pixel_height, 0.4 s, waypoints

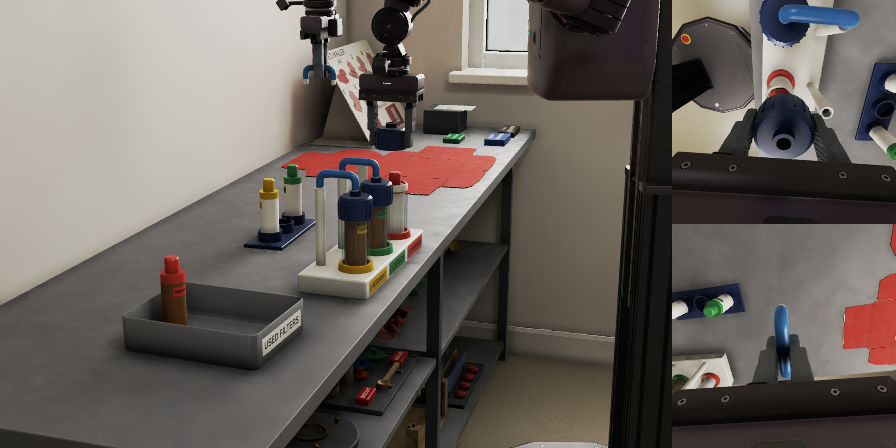R -36 281 2201, 0 100 0, 36 0 93, 11. L 97 361 1851, -1 100 -1, -93 0 38, 57. Base. Camera 582, 0 27 96, 100 1 0

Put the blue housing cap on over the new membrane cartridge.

R319071301500500500490 L395152195501488499490
